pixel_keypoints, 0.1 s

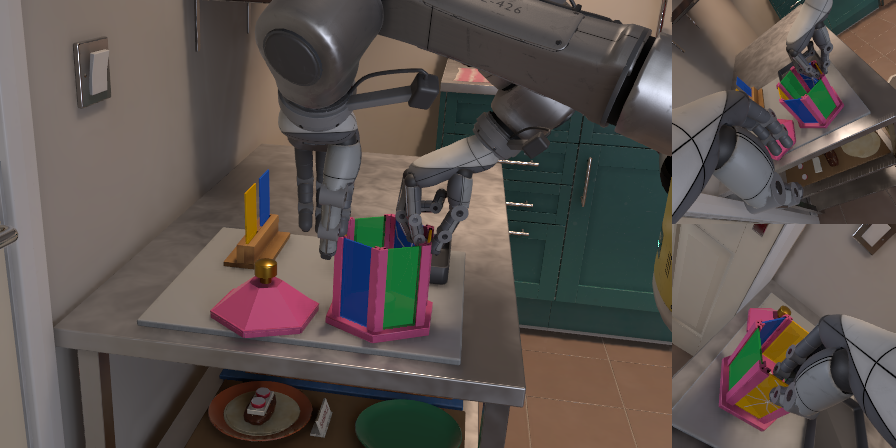R 119 24 977, -9 93 35, -98 -14 13, 0, tips 17 43 134, 26 57 136, 7 57 135, -11 44 69. L -4 8 746, -4 94 34, -2 34 -94, 42, tips 14 -22 134, 25 -80 135, 6 -80 135, -11 -80 131. Base. Camera 477, 4 -94 -34

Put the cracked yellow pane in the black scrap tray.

R604392500t503527488i496485493m499488493r500500497 L500332500494529497495494503t500500500i500499501 B500500500
